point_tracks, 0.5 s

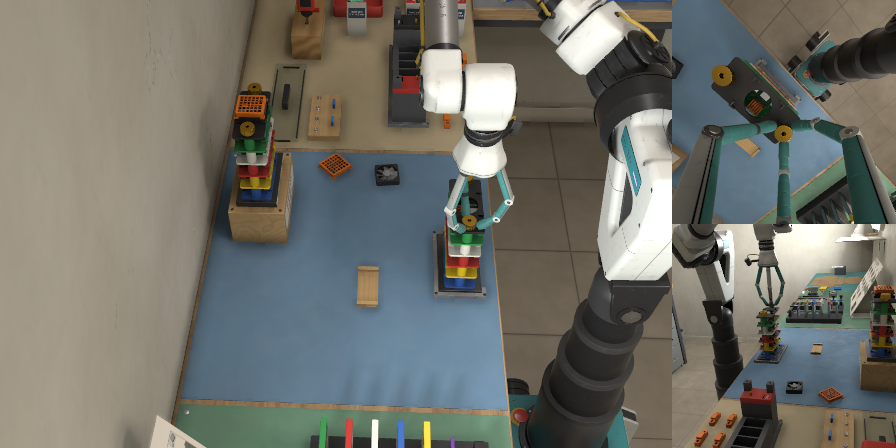R 232 -5 1432, 2 65 76, 21 74 -64, 24, tips 0 -19 199, 16 9 199, -16 9 200. Base. Camera 1283, -2 -65 -76
0: (476.2, 171.4, 1.342)
1: (464.8, 210.6, 1.446)
2: (472.9, 229.3, 1.418)
3: (0.000, -0.019, 0.199)
4: (0.016, 0.009, 0.199)
5: (-0.016, 0.009, 0.200)
base: (0.000, 0.000, 0.000)

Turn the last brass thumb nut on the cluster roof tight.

0: (476.1, 170.9, 1.342)
1: (463.1, 208.8, 1.449)
2: (474.6, 230.5, 1.416)
3: (0.000, -0.022, 0.199)
4: (0.019, 0.011, 0.199)
5: (-0.020, 0.011, 0.199)
